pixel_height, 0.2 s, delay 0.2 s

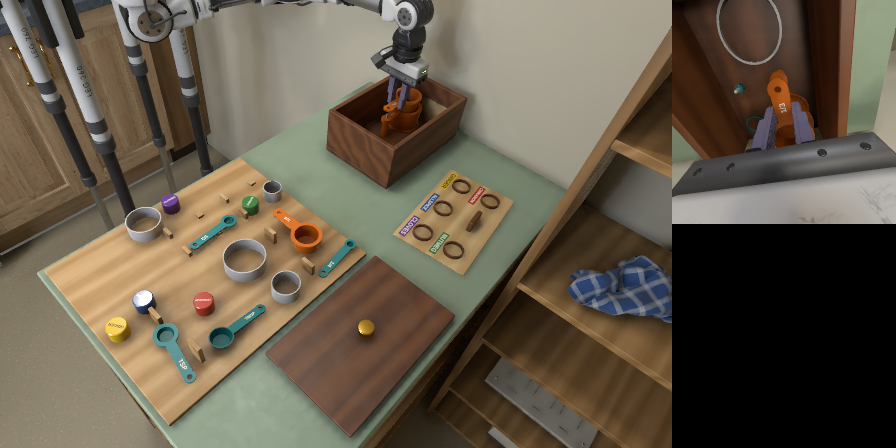R 201 663 995, 0 100 1, -74 0 68, 22. Base. Camera 770, 5 76 65, 100 -7 0

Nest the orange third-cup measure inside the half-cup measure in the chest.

R395101103500500500497
